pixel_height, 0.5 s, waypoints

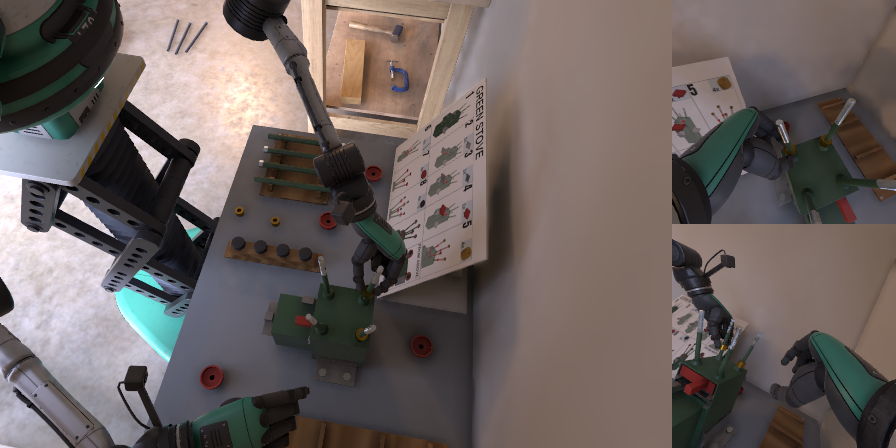R -53 653 88, 66 64 39, 69 -72 3, 20, tips 15 23 124, 15 71 125, 7 43 74, -10 40 66, -21 39 60. L 72 689 267, -22 84 -50, -97 -14 19, 6, tips 15 -31 124, 15 -60 125, 7 -44 64, -11 -43 57, -22 -42 52. Base. Camera 883, 2 87 49, 100 -2 0

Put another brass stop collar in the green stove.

R289394230500500500501t500500500i500500500m500500500r500500500l500500500 L367290177500500500494t501493498i501508497m500500500r501500500l500500500 B500500500
